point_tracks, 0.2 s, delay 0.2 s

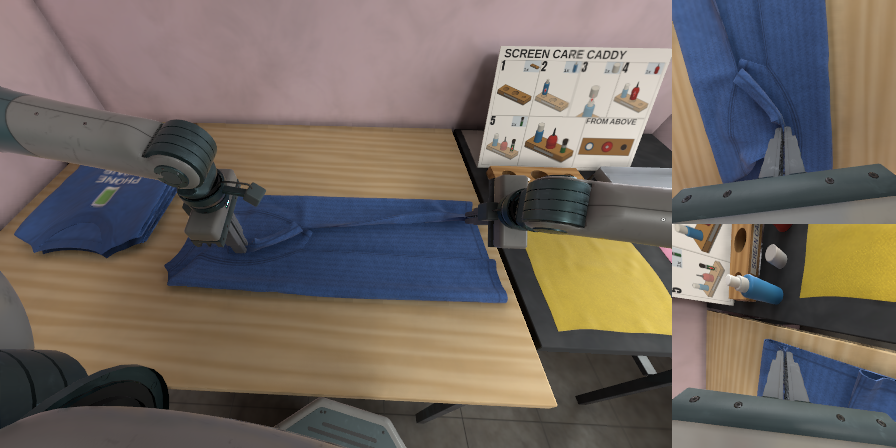R 316 -14 662, 2 5 100, -4 100 -5, 4. L -201 45 597, 0 52 85, -4 85 -52, 4. Base. Head 15 50. Camera 528, 0 -64 -77
0: (499.8, 212.5, 0.542)
1: (471.3, 211.8, 0.663)
2: (471.1, 222.0, 0.661)
10: (218.7, 212.5, 0.495)
11: (237.6, 249.4, 0.591)
12: (240.1, 239.3, 0.603)
base: (0.000, 0.000, 0.000)
head: (0.261, 0.872)

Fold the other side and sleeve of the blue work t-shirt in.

0: (499.3, 214.6, 0.544)
1: (471.0, 213.7, 0.664)
2: (470.8, 222.3, 0.663)
10: (219.6, 216.1, 0.499)
11: (238.5, 251.6, 0.596)
12: (240.5, 243.1, 0.607)
